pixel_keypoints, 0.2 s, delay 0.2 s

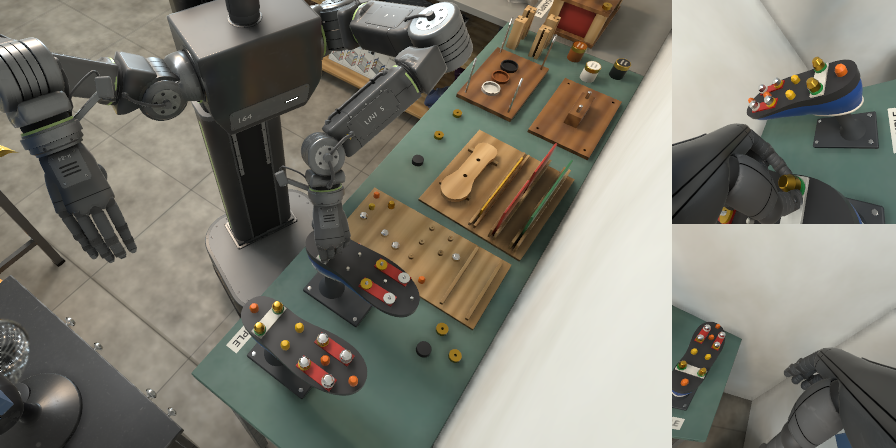R -293 -5 645, -1 55 83, 52 71 -46, 81, tips 13 -10 103, 18 89 104, 3 90 105, -11 90 102, -24 88 86. L -23 54 943, -1 54 84, -15 -83 53, 5, tips 13 -27 104, 14 -52 105, 6 -37 55, -8 -34 50, -18 -33 45. Base. Camera 1015, 2 -55 -83

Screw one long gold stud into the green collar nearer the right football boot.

R241404500 L485488500490536496483544502t501488496i502512496m500500499r500499498l500499498 B500500500
